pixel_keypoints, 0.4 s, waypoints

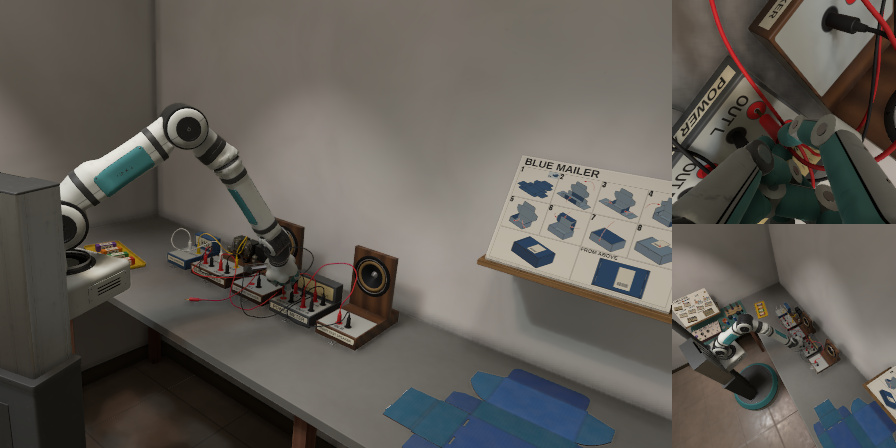R -167 193 1645, 3 58 81, 72 -58 39, 21, tips 0 24 109, 8 -5 143, -16 -18 82, -6 5 143, -16 -5 147. Base. Camera 787, 9 -95 -30

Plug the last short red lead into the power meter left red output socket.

R444560500444593501451584499t500505491i490506493m503502511r509492493l501500500 B500500500
